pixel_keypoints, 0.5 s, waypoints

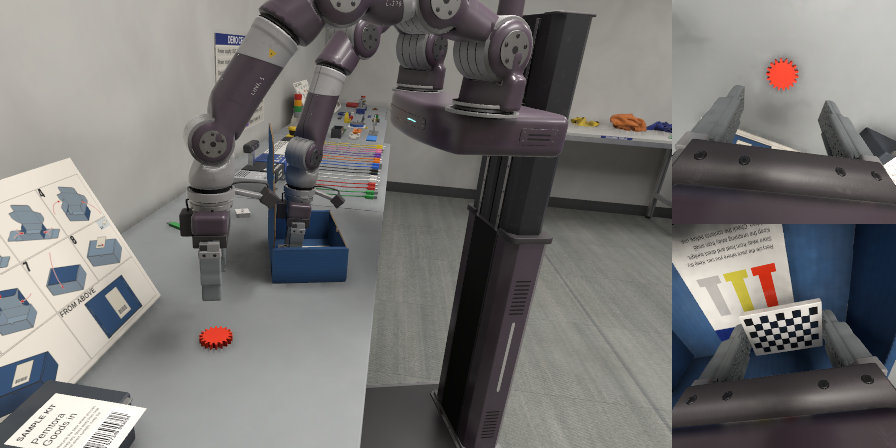R -100 58 1050, -15 93 34, 17 36 -92, 79. L -195 87 736, -6 93 36, 16 36 -92, 84. Base. Camera 478, 6 -93 -36

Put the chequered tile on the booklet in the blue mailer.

R463473507454534503457558510 L376474500
